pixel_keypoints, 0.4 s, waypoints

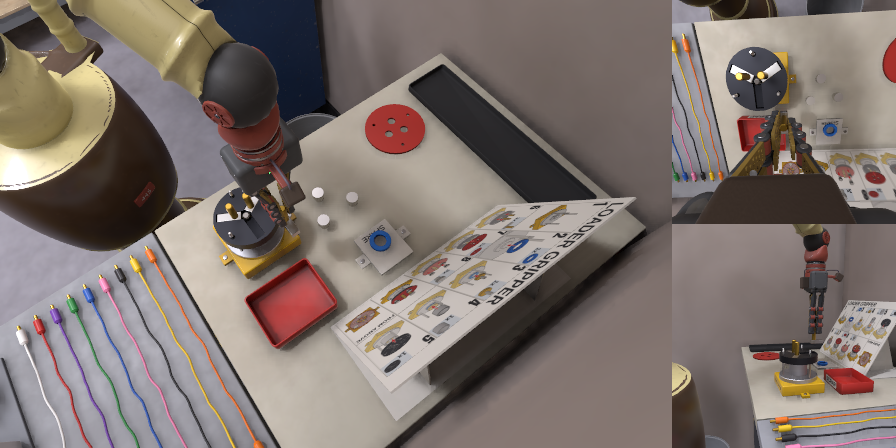R -88 -26 679, 4 41 91, 81 -55 21, 10. Base. Camera 784, -5 -41 -91

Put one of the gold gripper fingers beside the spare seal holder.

R477460604479513589488503586
